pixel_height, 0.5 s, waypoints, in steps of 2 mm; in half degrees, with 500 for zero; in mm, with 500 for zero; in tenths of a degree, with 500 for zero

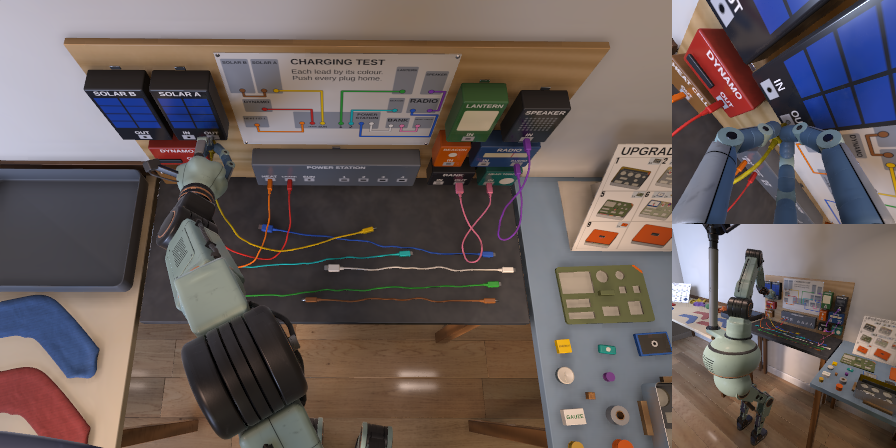R -245 833 477, -5 45 89, 85 -45 27, 3, tips 0 -12 146, 3 1 142, -8 9 145. Base. Camera 1877, 1 94 35, 100 -1 0

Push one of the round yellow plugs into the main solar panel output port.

R210144522500500500497t500512493i492497495m514487489 B500500500
